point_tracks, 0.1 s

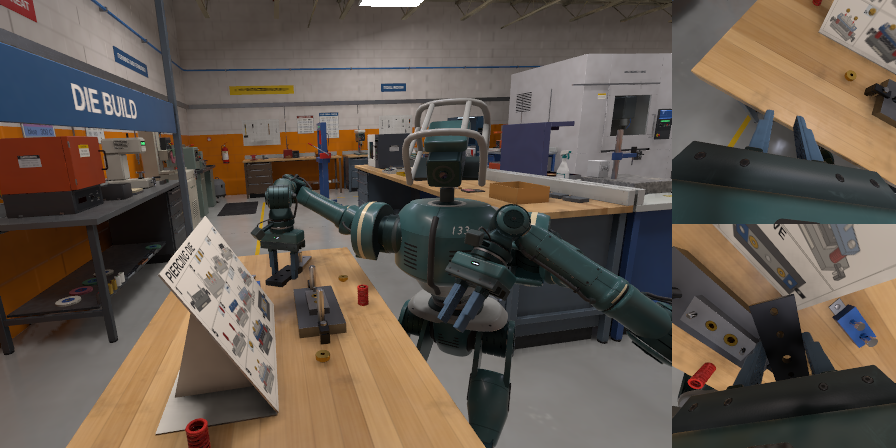R -139 134 1000, 3 97 24, -93 -6 37, 50. L 211 173 665, -54 83 -11, -46 -18 87, 29. Base. Camera 445, -4 -97 -23
0: (280.8, 229.5, 0.971)
1: (295.3, 273.7, 0.987)
2: (272.8, 270.8, 1.013)
10: (484.8, 262.5, 0.679)
11: (442.2, 313.3, 0.686)
12: (462.2, 324.3, 0.644)
base: (0.000, 0.000, 0.000)

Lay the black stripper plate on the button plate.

0: (282.7, 231.0, 0.945)
1: (296.7, 275.4, 0.968)
2: (275.2, 274.3, 0.980)
10: (485.0, 262.5, 0.679)
11: (442.4, 313.3, 0.686)
12: (462.4, 324.3, 0.644)
